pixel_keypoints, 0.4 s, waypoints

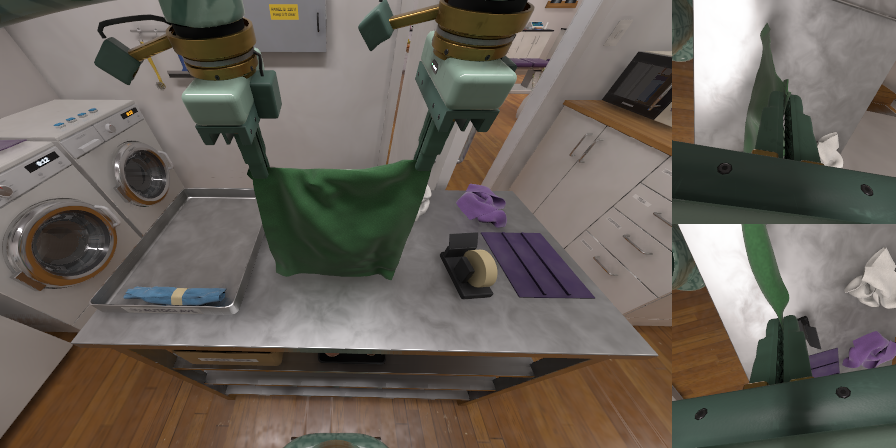R 118 -88 300, 0 58 82, 1 -82 58, 2. L -106 -80 313, 0 58 82, -1 -82 58, 4. Base. Head 0 45. Camera 477, 0 -71 -71

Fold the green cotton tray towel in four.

R629239500589411496585391504 L389266500425402504422423496 B500500500 E500500
